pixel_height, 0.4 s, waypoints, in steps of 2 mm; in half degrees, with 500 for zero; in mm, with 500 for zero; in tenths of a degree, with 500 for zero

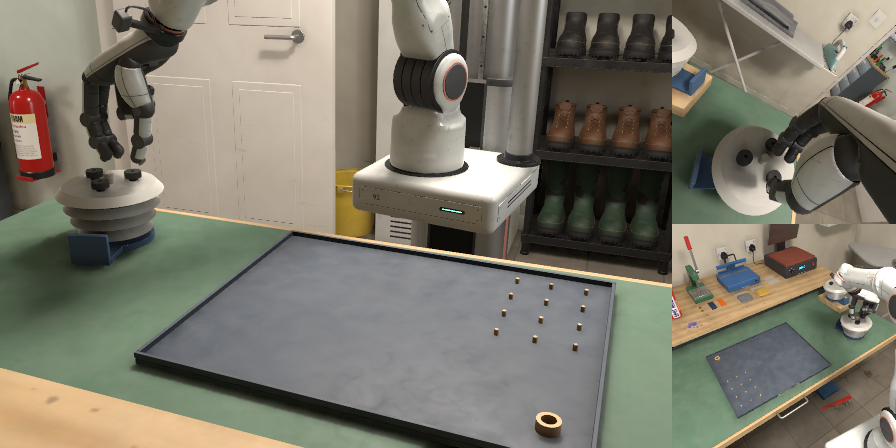R -329 290 1059, -1 100 -2, -86 0 51, 34, tips 21 39 176, 34 94 178, 9 94 178, -14 57 94, -30 56 84. Base. Camera 1263, 0 36 93, 100 0 0

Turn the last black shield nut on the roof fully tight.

R130149484502519499501t500500500i499501501m500500500r500500500l500500500
